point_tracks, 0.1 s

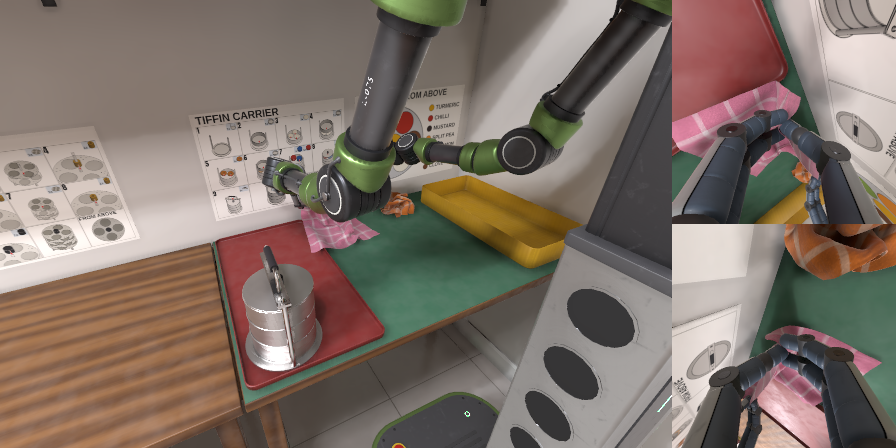R 87 -119 1112, -40 70 60, 75 62 -23, 0, tips 0 -4 141, 12 4 144, -12 3 144. L -100 -72 1046, 20 54 82, 10 -84 53, 0, tips 0 4 146, 12 -4 146, -12 -4 148. Base. Camera 570, -4 -86 -50
0: (375.6, 162.0, 1.041)
1: (357.4, 187.7, 1.115)
2: (361.7, 191.1, 1.110)
3: (0.000, -0.004, 0.141)
4: (0.012, 0.004, 0.144)
5: (-0.012, 0.003, 0.144)
10: (293.8, 177.8, 0.948)
11: (305.5, 199.0, 1.051)
12: (304.6, 203.8, 1.041)
13: (0.000, 0.004, 0.146)
14: (0.012, -0.004, 0.146)
15: (-0.012, -0.004, 0.148)
base: (0.000, 0.000, 0.000)

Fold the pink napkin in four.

0: (379.1, 163.8, 1.024)
1: (360.3, 189.8, 1.098)
2: (364.7, 193.2, 1.093)
3: (0.000, 0.007, 0.135)
4: (0.012, -0.007, 0.139)
5: (-0.012, -0.007, 0.140)
10: (296.0, 179.9, 0.931)
11: (307.7, 201.3, 1.034)
12: (306.7, 206.2, 1.024)
13: (0.000, -0.019, 0.132)
14: (0.012, 0.011, 0.138)
15: (-0.012, 0.016, 0.137)
